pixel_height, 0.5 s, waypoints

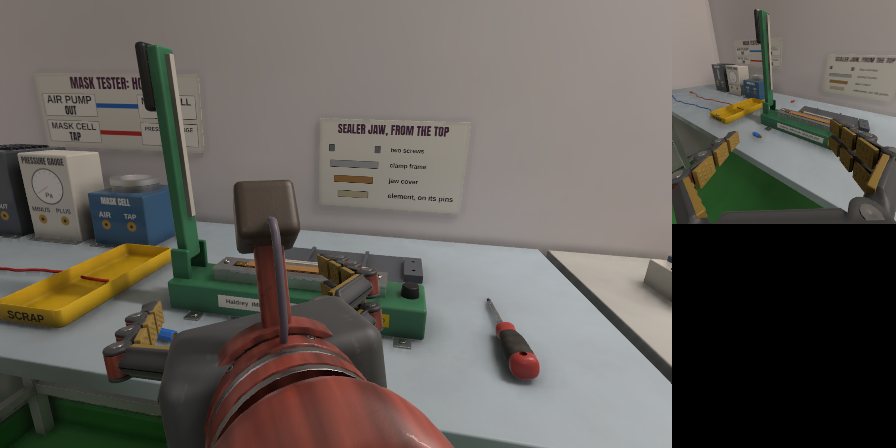R -74 148 283, -33 19 93, 93 -8 35, 132. Base. Camera 296, 1 29 96, 100 -3 0

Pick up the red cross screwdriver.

R254294145500500501501 B513416501
